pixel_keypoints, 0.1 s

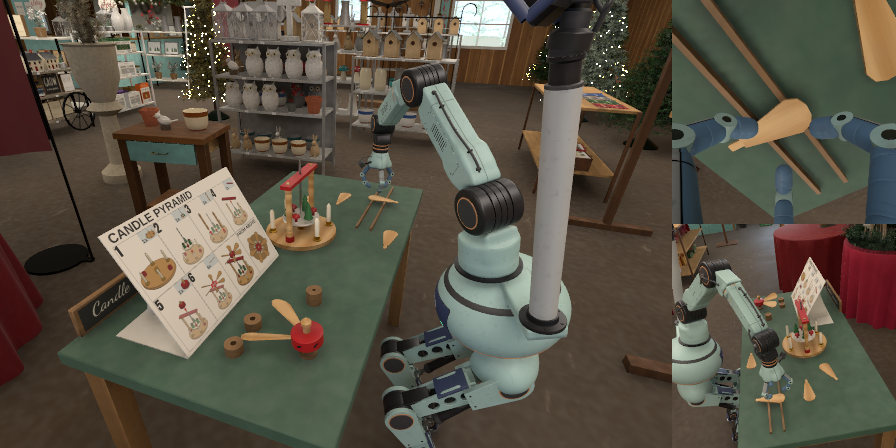R 164 -141 1474, -2 89 46, -9 -46 88, 54, tips 0 -35 136, 30 17 136, -31 18 136. Base. Camera 624, 2 -88 -47

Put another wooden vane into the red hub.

R543406505542456502539444509t500500500i500500500m500500500
